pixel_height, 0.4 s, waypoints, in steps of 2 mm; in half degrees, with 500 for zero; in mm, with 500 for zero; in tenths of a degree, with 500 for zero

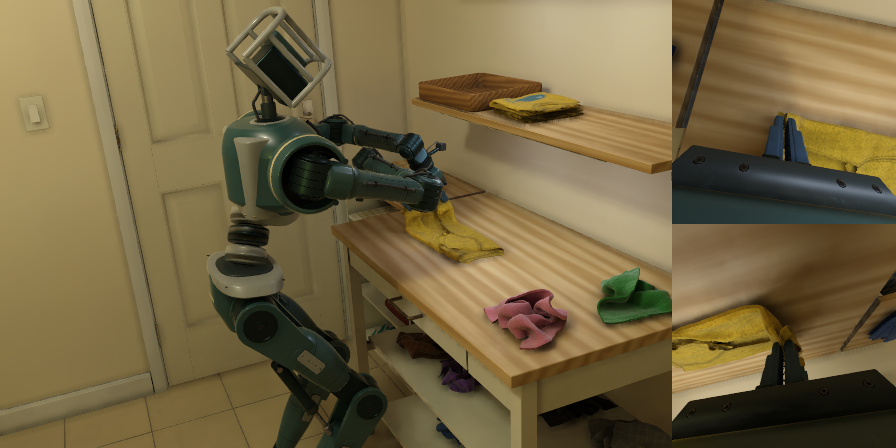R 153 663 1969, 57 78 25, -34 -6 94, 4. L 262 663 2019, 44 86 24, 34 8 -94, 5. Base. Camera 1524, -3 33 94, 100 9 0

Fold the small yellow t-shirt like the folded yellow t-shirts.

R412200442505501500496 L446192442506500498495
